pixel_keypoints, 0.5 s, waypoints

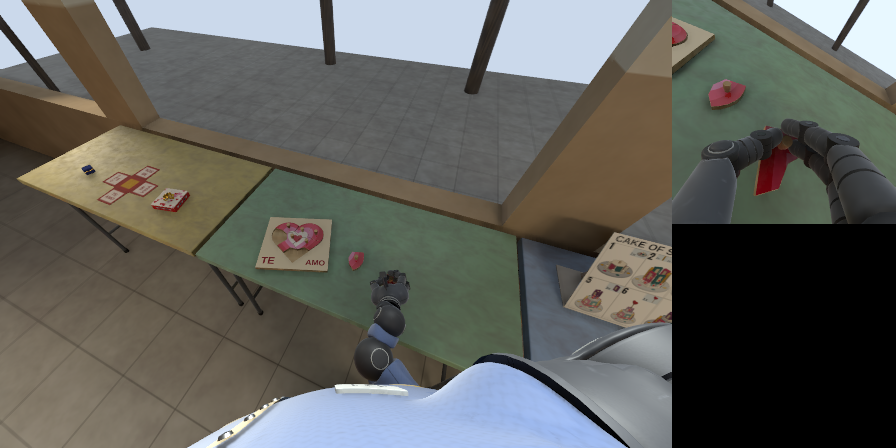R 189 190 869, 21 -20 96, 95 -18 -25, 2, tips 0 -13 176, 15 5 176, -15 17 178. Base. Head -10 50. Camera 881, 0 -64 -77

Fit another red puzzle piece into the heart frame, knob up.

R545595515536571512538570518t500504498i500501501m500492497 B500500500
